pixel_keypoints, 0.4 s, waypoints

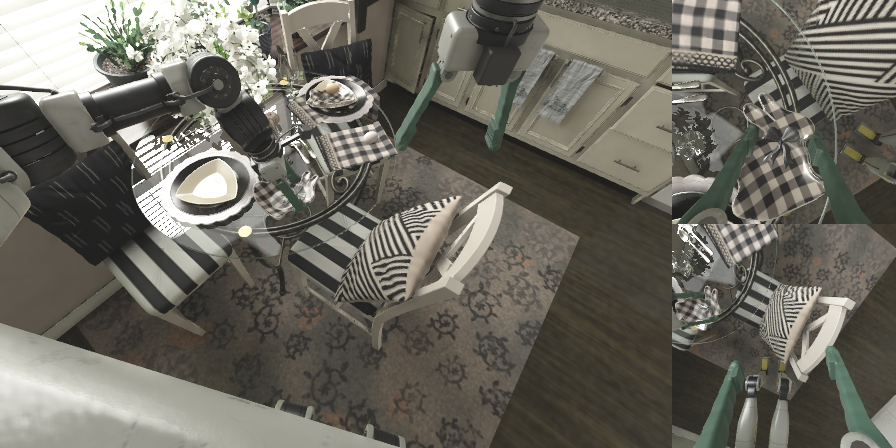R 170 -129 439, 0 53 85, 100 -1 1, 124. L -101 -83 749, 29 45 85, 22 83 -51, 77. Camera 674, 0 -53 -85

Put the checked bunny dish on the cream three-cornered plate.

R645254498563373498657372498 L375402497410455518399426495
